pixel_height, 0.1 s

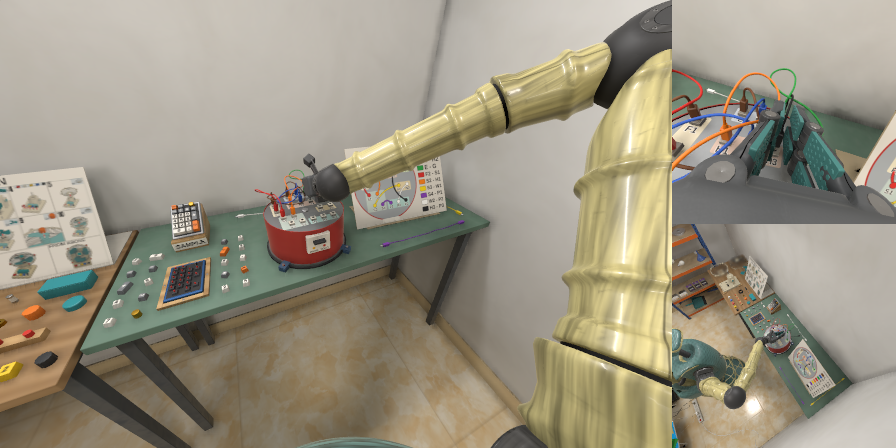R -88 306 680, -36 40 84, 92 0 40, 10. Base. Head -18 34. Camera 496, 0 56 83, 100 0 0

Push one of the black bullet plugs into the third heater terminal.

R309187185499500499497 B500500500
